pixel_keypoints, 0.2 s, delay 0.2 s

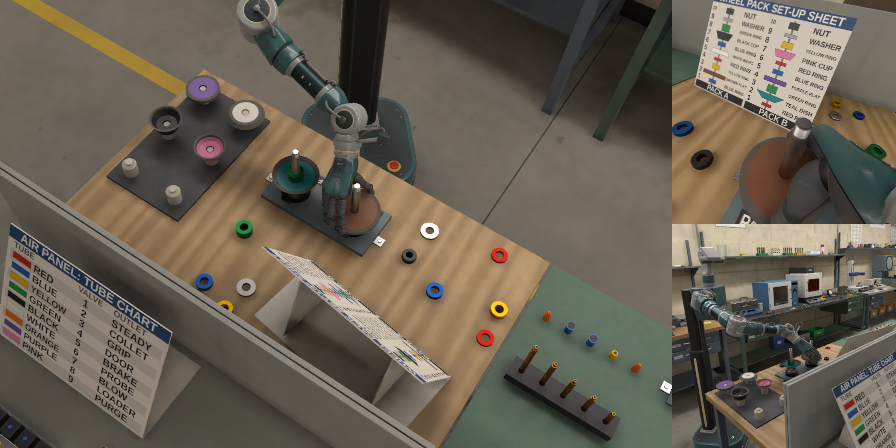R 48 -30 1876, 33 70 64, -55 69 -47, 96, tips 15 -19 119, 21 114 119, 4 113 123, -12 110 120, -28 105 102. Base. Camera 2506, 4 -52 -85

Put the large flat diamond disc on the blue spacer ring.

R503424500532455500506505500t497512503i500495502m501489502r501492502l499501499 B500500500
